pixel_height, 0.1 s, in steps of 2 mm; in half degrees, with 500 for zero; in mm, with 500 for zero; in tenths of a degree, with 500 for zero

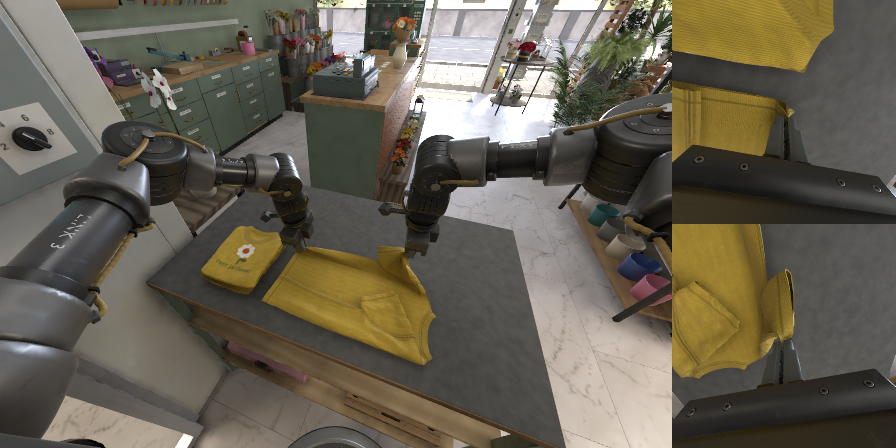R 201 493 418, 8 99 13, 26 -14 95, 2. L -104 567 508, 6 99 15, 39 -16 91, 4. Base. Camera 1404, 0 68 73, 100 0 0

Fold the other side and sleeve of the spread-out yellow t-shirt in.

R409257458502508499502 L301245420503500498501 B500500500
